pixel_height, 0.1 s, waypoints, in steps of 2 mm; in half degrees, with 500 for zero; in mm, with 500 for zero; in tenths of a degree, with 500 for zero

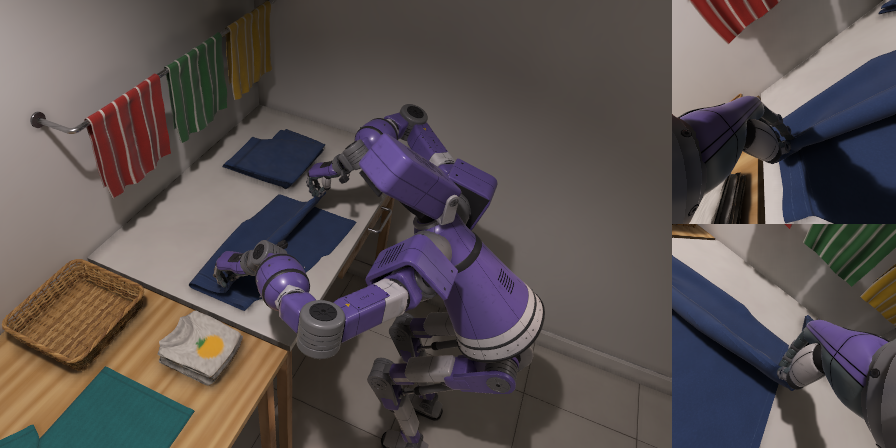R 3 1107 1300, -6 100 3, -90 -6 43, 0, tips 15 46 121, 17 60 125, 4 56 124, -12 53 122. L -229 1156 978, -16 98 8, 89 18 -42, 0, tips 17 -48 121, 26 -58 126, 4 -59 125, -13 -53 122. Base. Camera 2032, 4 69 72, 100 -5 0

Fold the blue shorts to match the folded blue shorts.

R326208440500500499500t504526485i503477490m500492496r500500500 L234282430499500499500t503475485i493522490m501510495r500500500 B500500500
